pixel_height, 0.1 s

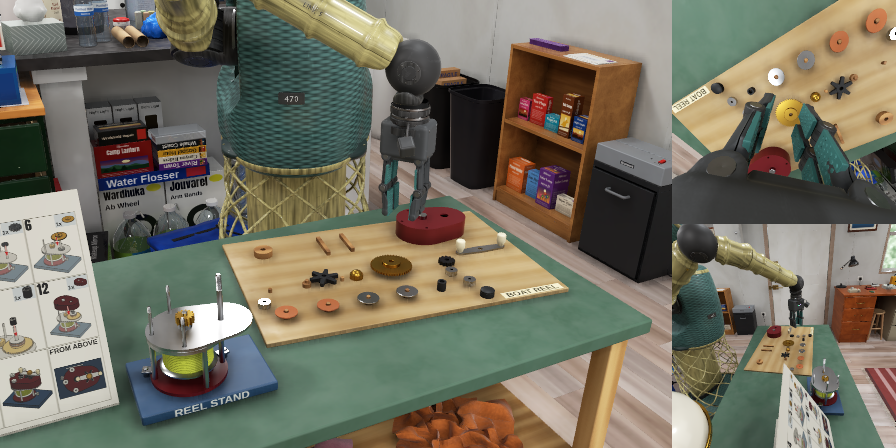R 123 463 1079, -1 100 0, -91 0 43, 34. Camera 631, 1 42 91, 100 -2 0

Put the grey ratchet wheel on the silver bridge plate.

R422206149500500500500
